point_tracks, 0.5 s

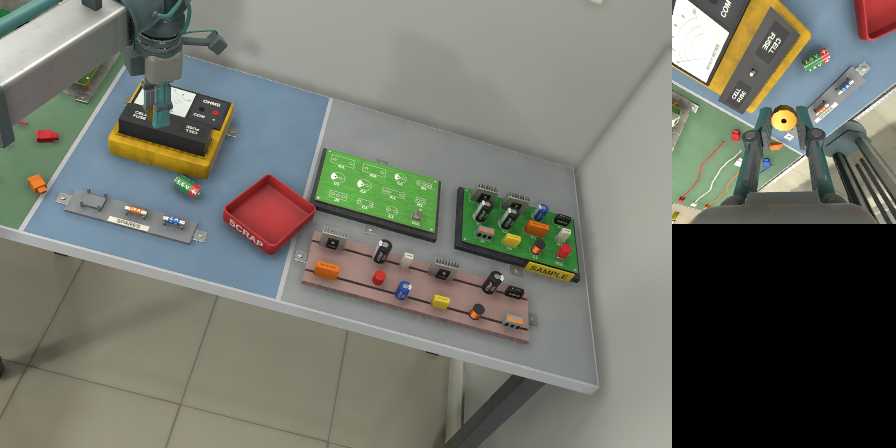R -289 -183 1053, -23 62 75, 50 74 -45, 27. Camera 895, 23 -62 -75
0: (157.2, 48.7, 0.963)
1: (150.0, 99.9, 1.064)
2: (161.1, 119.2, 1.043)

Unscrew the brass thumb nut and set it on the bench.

0: (147.2, 112.3, 1.012)
1: (145.4, 157.8, 1.112)
2: (148.1, 173.5, 1.092)
